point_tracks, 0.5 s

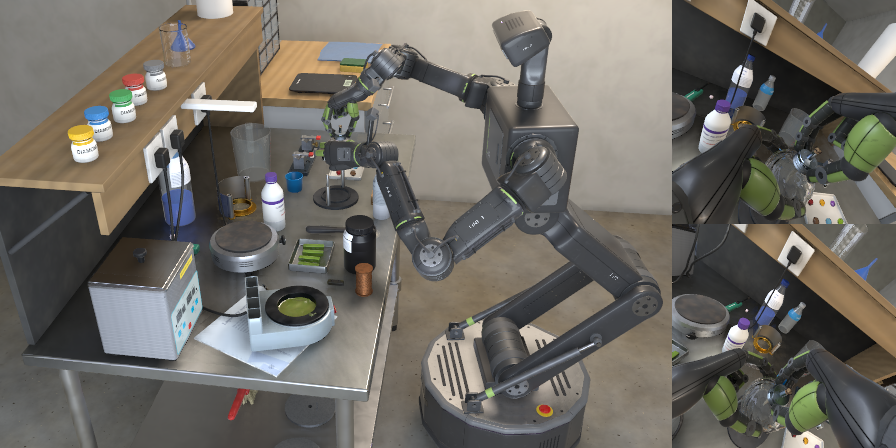R 11 -248 2020, -6 87 49, -99 -13 11, 25, tips 14 26 124, 24 66 125, 6 66 125, -10 43 56, -22 42 51. L 6 -205 2030, -1 -12 99, 100 -3 1, 72, tips 14 -1 124, 23 -86 126, 5 -88 126, -11 -43 56, -22 -41 51. Base. Camera 1873, -2 -85 -52
0: (342.2, 88.6, 1.962)
1: (347.4, 132.2, 2.018)
2: (331.0, 130.3, 2.023)
3: (0.014, 0.026, 0.124)
4: (0.024, 0.066, 0.125)
5: (0.006, 0.066, 0.125)
6: (-0.010, 0.043, 0.056)
7: (-0.022, 0.042, 0.051)
10: (337.8, 148.4, 1.911)
11: (354.1, 147.0, 2.030)
12: (320.4, 148.0, 2.030)
13: (0.014, -0.001, 0.124)
14: (0.023, -0.086, 0.126)
15: (0.005, -0.088, 0.126)
16: (-0.011, -0.043, 0.056)
17: (-0.022, -0.041, 0.051)
base: (0.000, 0.000, 0.000)

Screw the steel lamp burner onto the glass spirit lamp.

0: (341.9, 88.8, 1.962)
1: (350.6, 132.8, 2.018)
2: (327.7, 130.1, 2.024)
3: (0.015, 0.017, 0.124)
4: (0.024, 0.074, 0.125)
5: (0.006, 0.074, 0.125)
6: (-0.010, 0.041, 0.059)
7: (-0.022, 0.041, 0.054)
10: (338.1, 148.1, 1.911)
11: (351.7, 146.8, 2.030)
12: (323.4, 147.7, 2.030)
13: (0.018, -0.041, 0.119)
14: (0.020, -0.066, 0.124)
15: (0.006, -0.067, 0.122)
17: (-0.022, -0.042, 0.051)
